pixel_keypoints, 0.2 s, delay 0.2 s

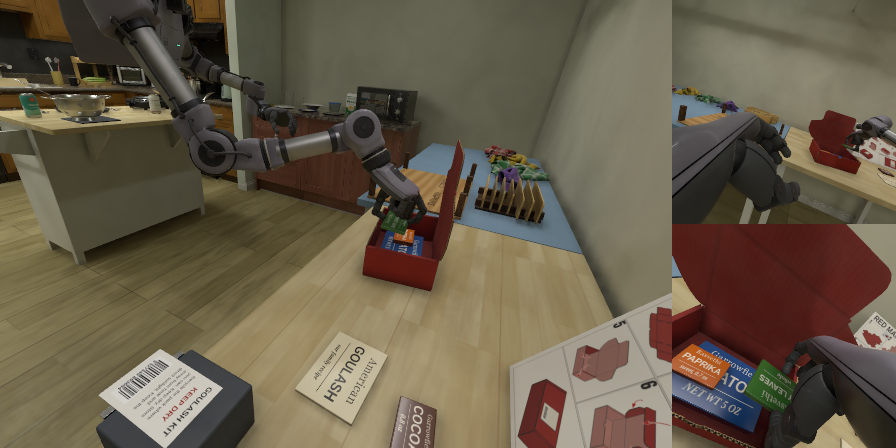R 139 -3 699, -7 90 44, 92 23 -33, 31, tips 15 15 113, 24 77 112, 5 45 63, -12 43 56, -28 40 51. L -202 -367 1168, 20 83 -52, -97 22 -2, 33, tips 15 -23 124, 23 -71 125, 5 -71 125, -13 -71 122, -33 -72 109. Base. Camera 1241, 7 -90 -44

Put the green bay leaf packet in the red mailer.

R574449555557517545571521557t501506499i499493498m500500500r500499500l500500500 L444328500440359500456354500t500500500i500500500r500500500l500500500 B500500500
